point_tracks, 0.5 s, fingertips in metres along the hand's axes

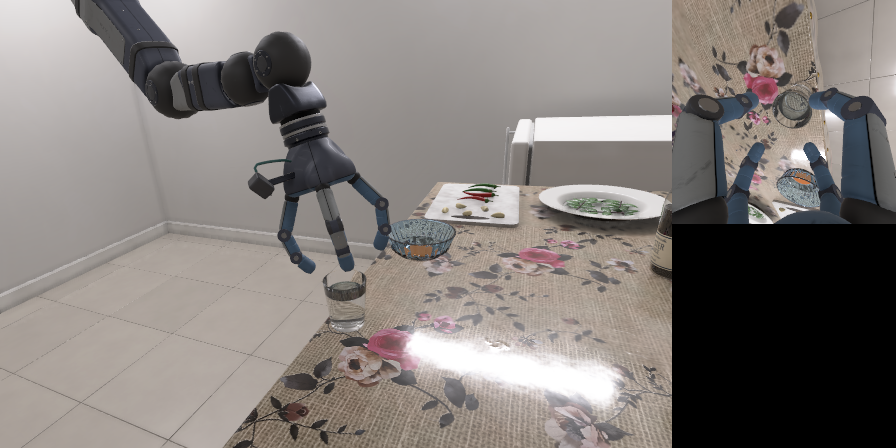R 10 36 538, 30 94 14, -4 -14 99, 82, tips 0 -49 147, 49 0 147, 0 49 147, -49 0 147. Camera 334, -7 -93 -35
0: (314.3, 163.6, 0.521)
1: (344.8, 258.8, 0.488)
2: (340.2, 243.0, 0.589)
3 thumb: (0.000, -0.049, 0.147)
4 index: (0.049, 0.000, 0.147)
5 middle: (0.000, 0.049, 0.147)
6 ring: (-0.049, 0.000, 0.147)

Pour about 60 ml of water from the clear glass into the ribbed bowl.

0: (314.9, 171.5, 0.524)
1: (345.3, 266.6, 0.491)
2: (340.6, 249.6, 0.592)
